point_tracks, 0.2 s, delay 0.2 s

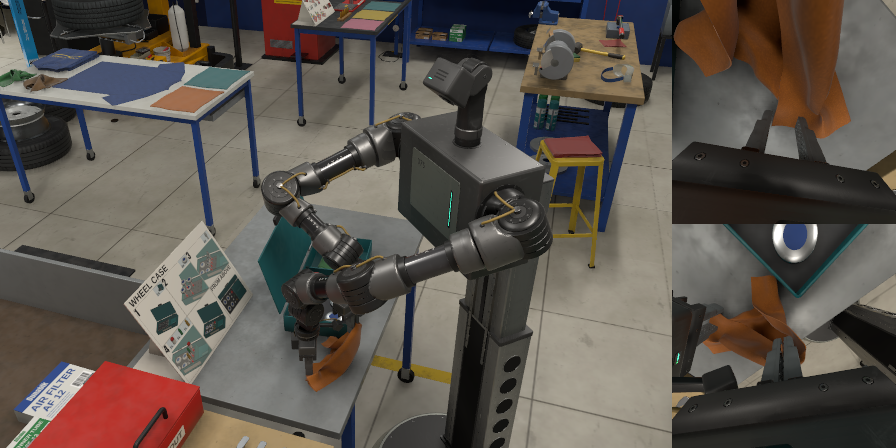R 47 296 1803, 1 84 54, 72 -38 58, 3. L -76 401 1800, 2 84 54, 3 54 -84, 33. Base. Camera 2168, -2 -84 -54
0: (351.6, 294.3, 1.738)
1: (348.7, 329.2, 1.796)
2: (354.3, 325.4, 1.809)
10: (306.5, 332.9, 1.735)
11: (308.1, 371.4, 1.777)
12: (308.3, 357.7, 1.822)
base: (0.000, 0.000, 0.000)

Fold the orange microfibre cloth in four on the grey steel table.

0: (351.4, 294.3, 1.738)
1: (348.8, 329.0, 1.797)
2: (353.8, 325.7, 1.809)
10: (306.6, 333.8, 1.735)
11: (308.2, 372.3, 1.778)
12: (308.3, 358.5, 1.823)
